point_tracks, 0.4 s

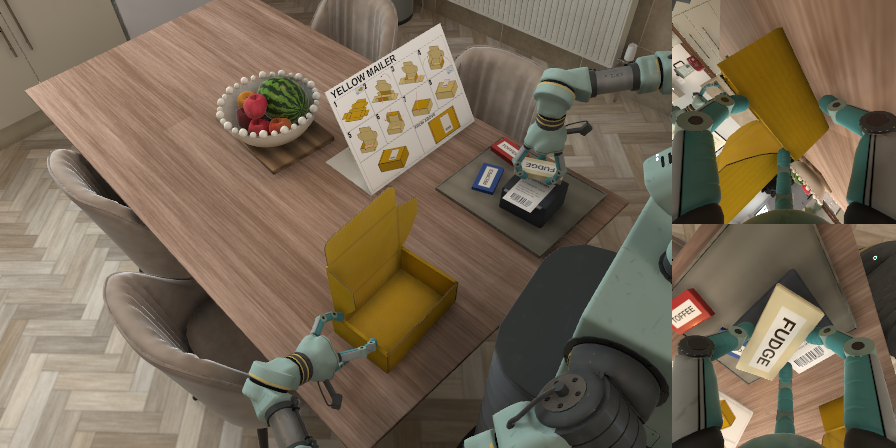R 482 -125 1378, 9 65 75, -40 72 -57, 58, tips 0 -45 147, 29 18 145, -26 18 145. L 31 242 1200, 64 -18 75, -27 86 43, 88, tips 0 52 146, 45 -26 146, -45 -26 146. Base. Camera 1127, -9 -65 -75
0: (546.0, 131.9, 1.287)
1: (540.2, 159.9, 1.400)
2: (533.6, 181.5, 1.356)
3: (0.000, -0.045, 0.147)
4: (0.029, 0.018, 0.145)
5: (-0.026, 0.018, 0.145)
10: (311.6, 359.9, 1.110)
11: (342.9, 359.2, 1.223)
12: (357.5, 318.9, 1.177)
13: (0.000, 0.052, 0.146)
14: (0.045, -0.026, 0.146)
15: (-0.045, -0.026, 0.146)
base: (0.000, 0.000, 0.000)

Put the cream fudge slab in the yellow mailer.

0: (504.3, 163.8, 1.233)
1: (495.7, 192.3, 1.343)
2: (499.9, 212.2, 1.302)
3: (0.000, -0.029, 0.144)
4: (0.021, 0.013, 0.142)
5: (-0.018, 0.011, 0.142)
10: (313.3, 363.5, 1.120)
11: (344.1, 361.8, 1.231)
12: (357.6, 327.1, 1.193)
14: (0.038, -0.001, 0.144)
15: (-0.044, -0.008, 0.146)
